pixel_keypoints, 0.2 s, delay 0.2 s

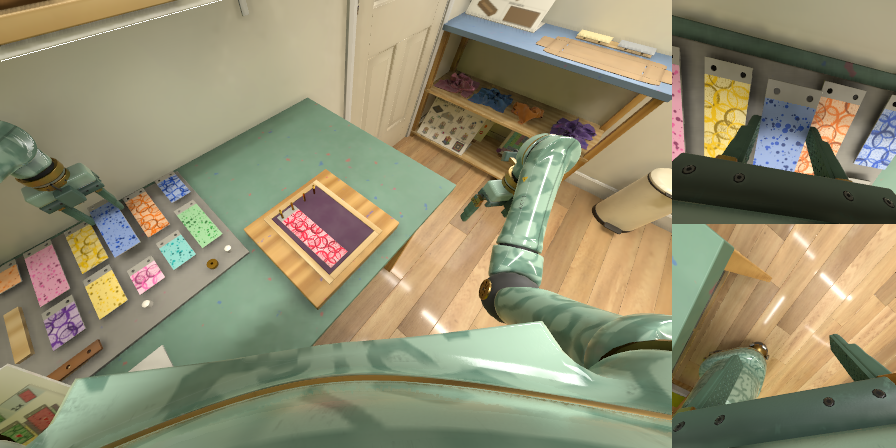R 415 -27 620, 0 52 86, 99 -9 6, 110. L -594 -30 573, -1 51 86, 70 -61 37, 57. Base. Camera 533, 0 -52 -86

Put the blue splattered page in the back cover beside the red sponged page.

R677441500 L252421477310461478283484484 B500500500
